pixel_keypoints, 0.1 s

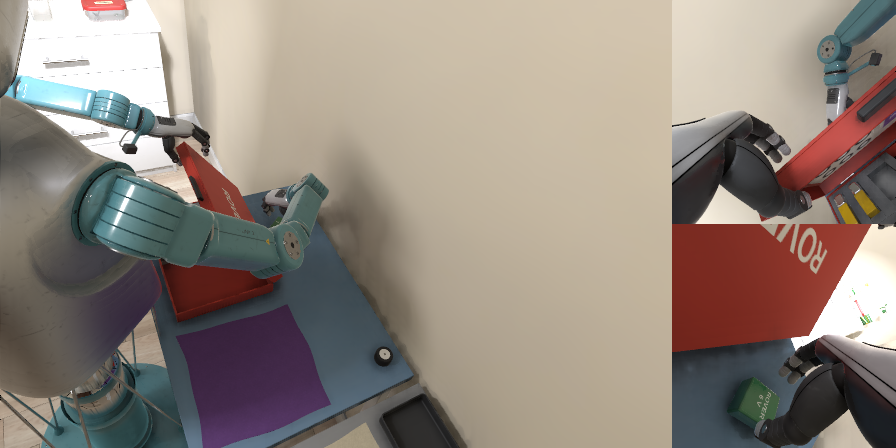R -165 -19 1264, -5 55 84, -82 -50 28, 60, tips 15 9 124, 21 84 125, 4 85 125. L -371 -176 1112, 12 57 82, -88 44 -18, 51, tips 16 -14 125, 21 -79 125, 4 -80 125. Base. Camera 986, 16 -68 -72

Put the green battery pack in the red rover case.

R440453502454500501433480502t500500500i500500500m500500500 L337344500345404501368390499t500499499i500500500m500500500 B500500500
